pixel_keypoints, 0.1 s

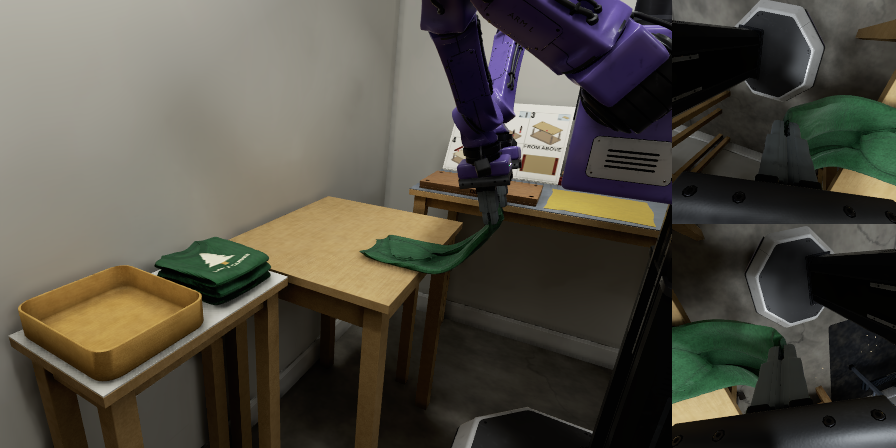R 380 -51 958, 10 99 11, 85 -3 -53, 4. L 318 -15 851, 24 91 33, -85 4 53, 4. Base. Camera 1149, 4 -94 -34

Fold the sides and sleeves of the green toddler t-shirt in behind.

R654377502651455502659455506 L639393502640476502649476506 B500500500
